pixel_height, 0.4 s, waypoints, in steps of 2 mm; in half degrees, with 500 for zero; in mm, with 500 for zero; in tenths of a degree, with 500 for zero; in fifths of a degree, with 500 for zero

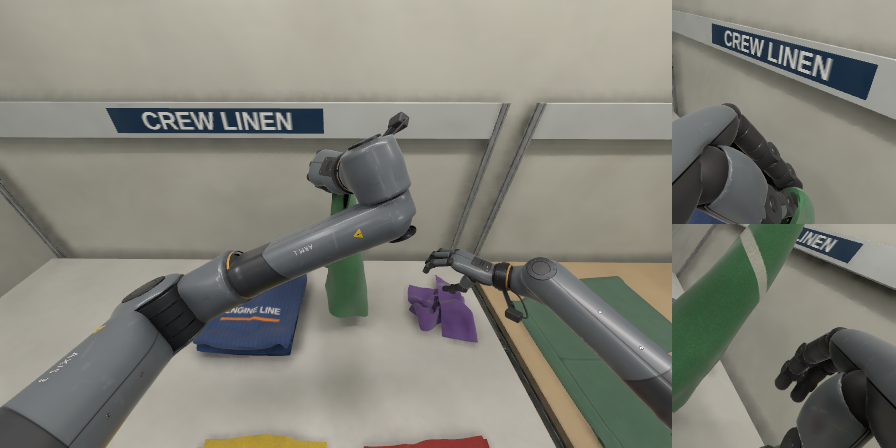R 273 513 459, -40 84 36, -64 -54 55, 52, tips 17 13 123, 27 81 124, 6 81 124, -16 81 121. L 11 236 489, 25 68 69, 88 13 -45, 0, tips 13 -38 123, 24 -51 125, 6 -54 126, -13 -48 121. Base. Head -5 36. Camera 1559, 0 59 81, 100 0 0

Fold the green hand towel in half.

R437277523500500500501t500500500i500500500r500500500 L339177661484494502500t510459476i498526486m500515492r499499500 B500500500 E500500
